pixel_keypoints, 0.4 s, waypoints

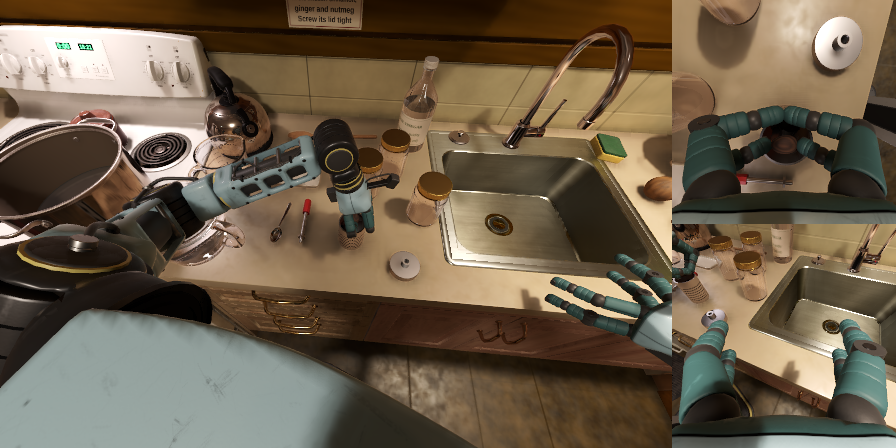R 419 93 435, -28 -44 85, 95 -26 17, 112, tips 19 -66 131, 19 66 131, -19 66 131, -19 -66 131. L 64 -8 603, 29 53 80, -1 83 -55, 0, tips 19 6 108, 19 -7 108, -19 -20 108, -19 21 108. Base. Head 27 56. Camera 577, 0 -55 -83

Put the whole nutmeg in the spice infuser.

R853671500t500500500i500500500m500500500r500500500 L514447512527510496526483523t500518501i500482501m500495501r500504501 B500500500
